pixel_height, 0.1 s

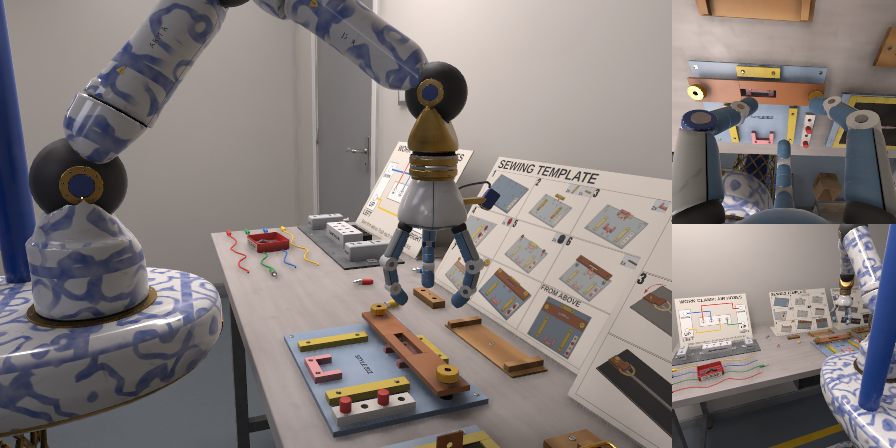R 123 230 611, 1 100 0, -15 0 -99, 66, tips 0 -42 147, 35 20 147, -35 20 147. Base. Camera 360, 0 22 97, 100 0 0

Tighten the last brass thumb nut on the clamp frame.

R423274144500500501514t500493500i505503500m494503500 B500500500
